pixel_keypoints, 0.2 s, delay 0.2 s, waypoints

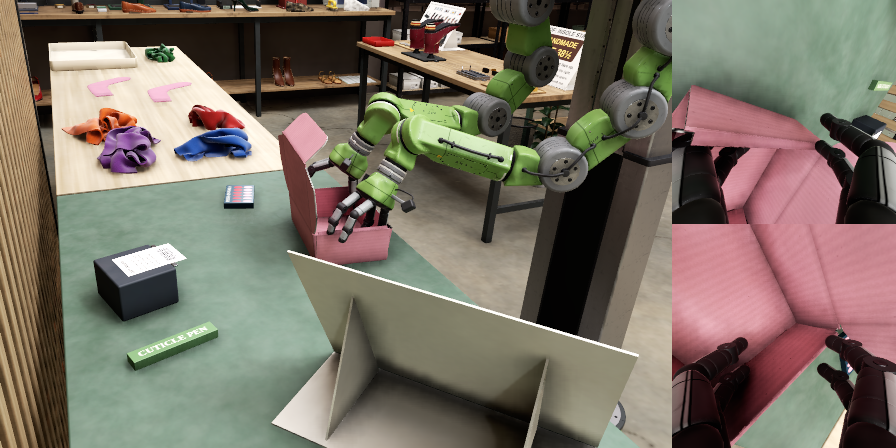R -33 -65 1461, -56 75 35, -81 -58 -6, 86, tips 18 -48 147, 18 54 146, -18 48 146, -18 -50 147. L 29 29 1270, -53 84 9, -51 -24 -82, 85, tips 18 48 147, 18 -53 146, -18 -48 146, -18 47 148. Base. Camera 637, 4 -90 -43

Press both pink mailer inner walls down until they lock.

R511409506502483507471453509t500500500i500467500m500500500r500498499 L543448503499510509524529496t500501500i500506501m500500500r500481498 B500500500
